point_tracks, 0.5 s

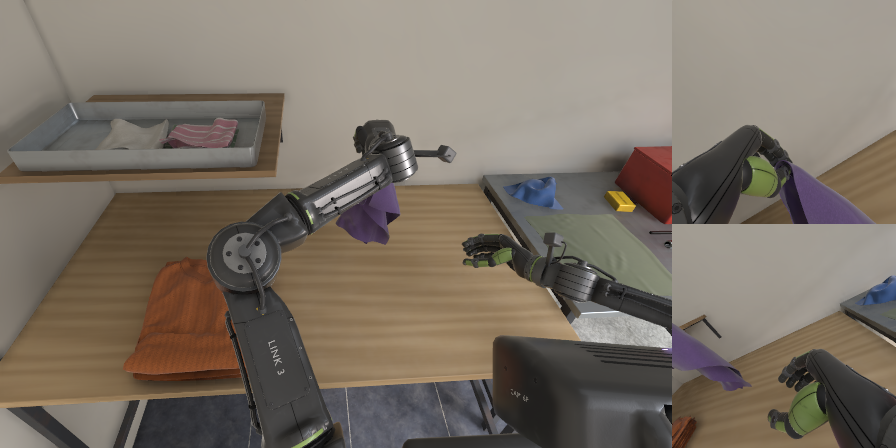R 318 70 858, -88 16 44, 26 -61 75, 40, tips 15 19 124, 21 74 126, 4 75 126, -13 75 122, -27 77 109. L 94 -157 811, -6 27 96, 7 96 -26, 0, tips 15 -49 120, 20 -57 125, 4 -55 124, -13 -52 122, -28 -54 110. Base. Camera 777, 1 -76 -65
0: (523.7, 245.5, 0.806)
1: (468.0, 260.9, 0.836)
2: (467.6, 244.0, 0.881)
3: (0.015, 0.019, 0.124)
4: (0.021, 0.074, 0.126)
5: (0.004, 0.075, 0.126)
6: (-0.013, 0.075, 0.122)
7: (-0.027, 0.077, 0.109)
10: (387.0, 125.6, 0.696)
11: (376.8, 157.7, 0.808)
12: (375.9, 149.6, 0.814)
13: (0.015, -0.049, 0.120)
14: (0.020, -0.057, 0.125)
15: (0.004, -0.055, 0.124)
16: (-0.013, -0.052, 0.122)
17: (-0.028, -0.054, 0.110)
base: (0.000, 0.000, 0.000)

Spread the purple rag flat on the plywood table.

0: (515.3, 247.5, 0.820)
1: (459.7, 258.8, 0.853)
2: (461.1, 242.5, 0.896)
10: (391.1, 107.5, 0.665)
11: (380.4, 142.1, 0.779)
12: (379.7, 133.7, 0.784)
13: (0.018, -0.067, 0.110)
14: (0.020, -0.040, 0.118)
15: (0.004, -0.051, 0.122)
16: (-0.013, -0.053, 0.122)
